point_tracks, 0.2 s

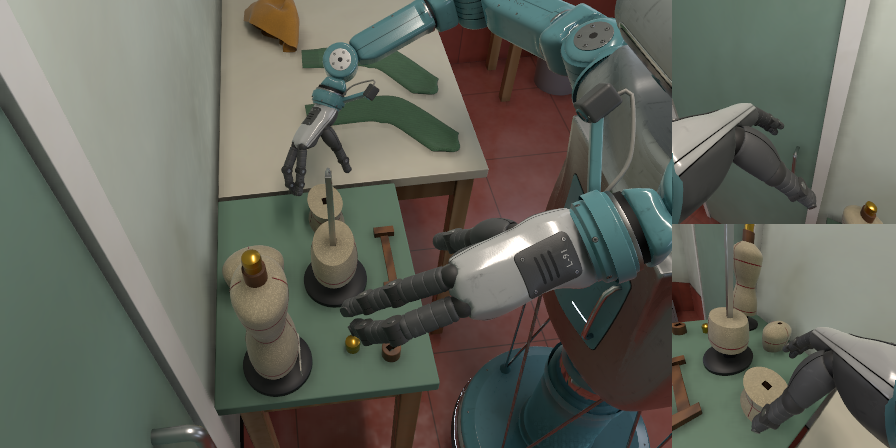R -27 -89 1173, 21 89 40, -82 39 -42, 96, tips 15 -12 123, 24 106 124, 7 106 125. L 56 41 487, -61 13 78, 66 -45 60, 96, tips 15 12 123, 21 -106 124, 4 -106 125. Base. Camera 967, -4 -62 -78
0: (306.6, 117.9, 1.124)
1: (345.2, 166.9, 1.197)
2: (295.5, 188.0, 1.148)
3: (0.015, -0.012, 0.123)
4: (0.024, 0.106, 0.124)
5: (0.007, 0.106, 0.125)
10: (533.3, 262.5, 0.394)
11: (443.8, 240.4, 0.522)
12: (358.0, 313.2, 0.453)
13: (0.015, 0.012, 0.123)
14: (0.021, -0.106, 0.124)
15: (0.004, -0.106, 0.125)
base: (0.000, 0.000, 0.000)

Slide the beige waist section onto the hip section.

0: (305.6, 118.0, 1.147)
1: (346.3, 169.4, 1.202)
2: (291.9, 186.3, 1.171)
3: (0.016, -0.012, 0.123)
4: (0.024, 0.105, 0.124)
10: (533.3, 262.4, 0.394)
11: (443.8, 240.3, 0.522)
12: (358.0, 313.2, 0.452)
